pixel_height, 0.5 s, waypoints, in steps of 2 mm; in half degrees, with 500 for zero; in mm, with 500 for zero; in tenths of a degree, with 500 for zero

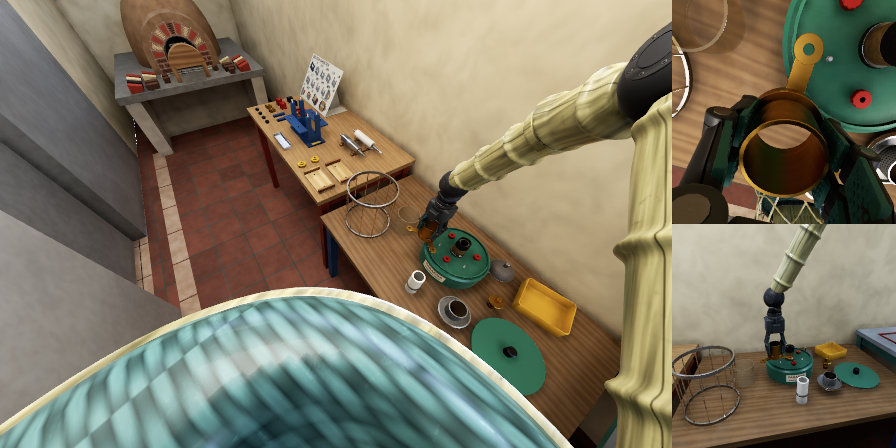R 364 700 510, 0 100 0, 56 -1 -83, 55. Base. Camera 1621, 0 79 61, 100 0 0

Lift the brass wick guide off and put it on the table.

R401236421500500500491 B500500500
